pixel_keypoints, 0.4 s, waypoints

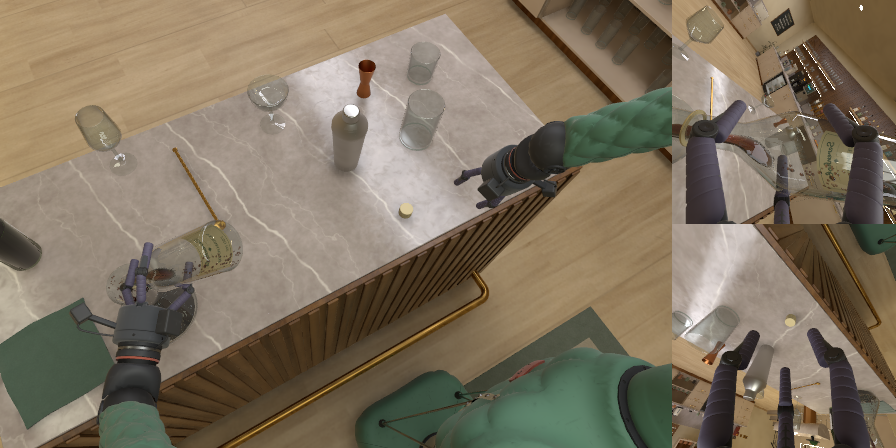R 288 -76 951, -22 18 96, 26 96 -12, 63. L -299 56 776, 2 -91 42, 8 -42 -90, 93. Camera 1047, 4 -42 -91

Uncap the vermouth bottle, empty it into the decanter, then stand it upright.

R671419500632415500643472500 L301652493303528498326562488
